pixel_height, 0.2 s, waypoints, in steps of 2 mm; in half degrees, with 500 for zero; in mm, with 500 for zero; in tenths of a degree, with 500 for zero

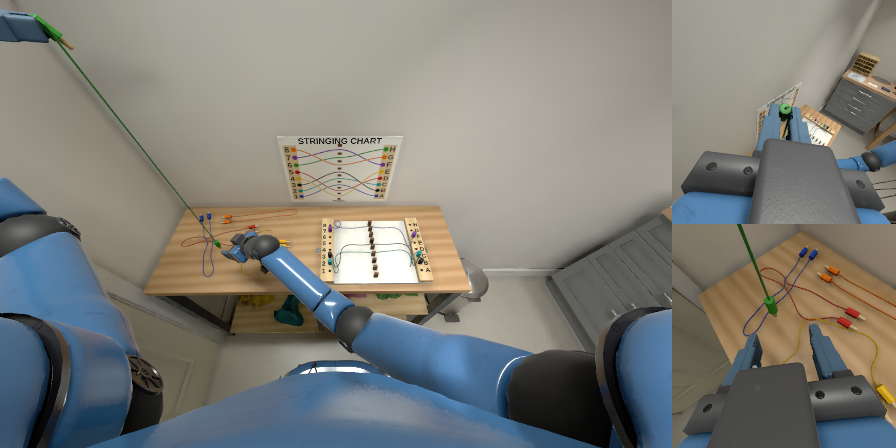R -356 666 409, -72 58 38, 47 0 88, 62. L -446 87 427, 79 21 57, 58 0 -81, 14. Base. Camera 1597, 0 80 60, 100 0 0

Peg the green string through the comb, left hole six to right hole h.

R225241463501507500500 L030026755500500500486 B500500500
